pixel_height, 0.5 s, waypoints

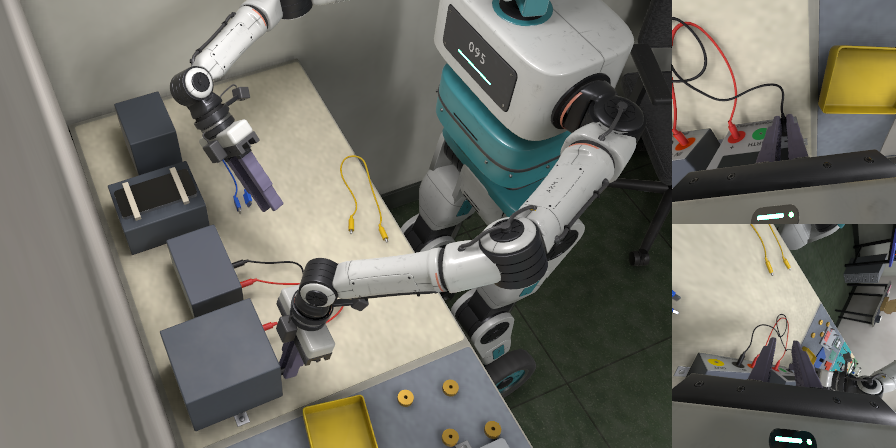R -103 1179 895, 53 71 -46, 54 -70 -46, 30. L -61 1301 616, -22 97 -10, 41 0 -91, 11. Base. Camera 1354, 2 81 58, 100 -2 0

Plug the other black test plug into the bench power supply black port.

R258191122492459547500 L289366052500500500515 B500500500
